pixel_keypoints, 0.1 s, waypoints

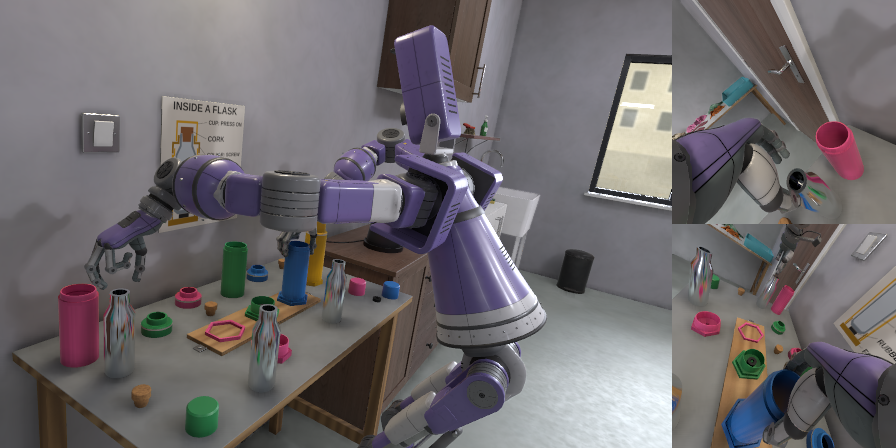R -113 80 1277, -13 96 25, -87 1 -50, 69, tips 15 4 124, 24 88 125, 6 88 126, -10 40 66. L -422 105 841, -13 96 24, 71 -8 70, 48, tips 15 -15 125, 24 -78 126, 7 -78 125, -10 -41 66. Base. Camera 571, 13 -96 -24

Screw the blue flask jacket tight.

R466480501473538496450540505t501527498i499487500m500488498r500500497 L284490500304574502263584497t500500500i500501500m500501500r500500500 B500500500
